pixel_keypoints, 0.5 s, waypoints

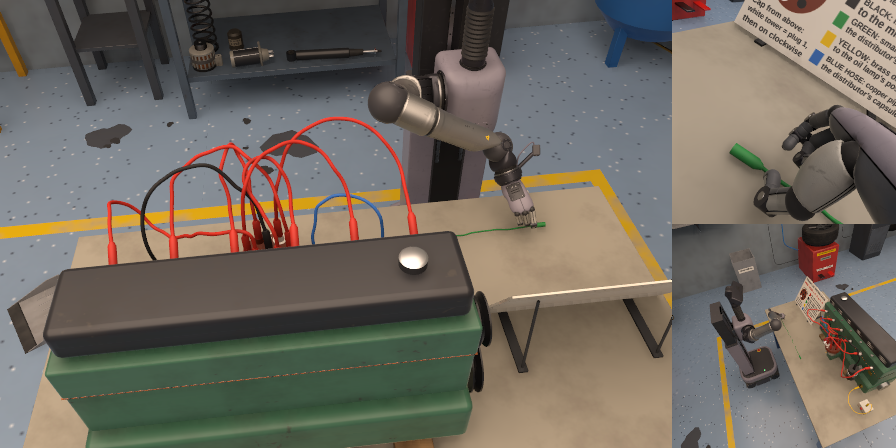R 473 -10 1474, 41 60 69, 10 72 -69, 14, tips 14 20 91, 14 58 92, 5 37 62, -8 34 55. Base. Camera 1102, -4 -69 -72

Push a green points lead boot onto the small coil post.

R689458516696499513700510517t500502500i500499500m500500500r500500500 B500500500
